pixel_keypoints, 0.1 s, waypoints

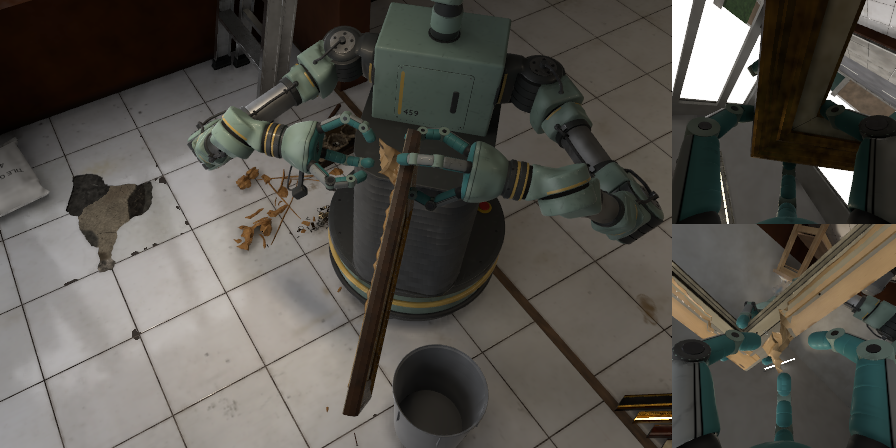R 55 -111 1011, 96 22 -16, 27 -81 52, 59, tips 0 -36 139, 33 19 139, -32 19 139. L 113 -101 920, -97 -21 15, -11 87 49, 76, tips 0 51 146, 35 -22 146, -43 -16 146. Camera 1713, -1 -59 -81

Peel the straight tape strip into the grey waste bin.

R484390498546429494555391503t500499501i500500500m500500500 L648425498566436494575364503t500461489i459526477m550520476
